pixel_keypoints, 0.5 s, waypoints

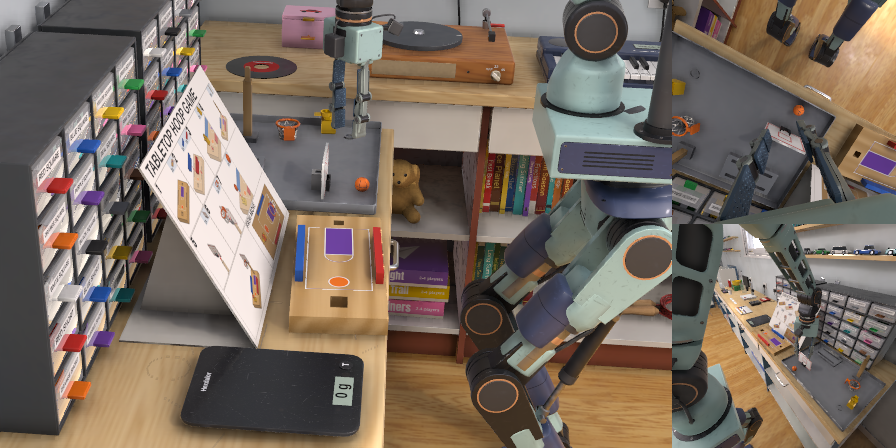R 23 -186 1845, -4 89 45, 62 37 -69, 46. Base. Camera 795, 4 -89 -45

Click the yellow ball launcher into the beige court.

R499206596494285598499303591 B500500500
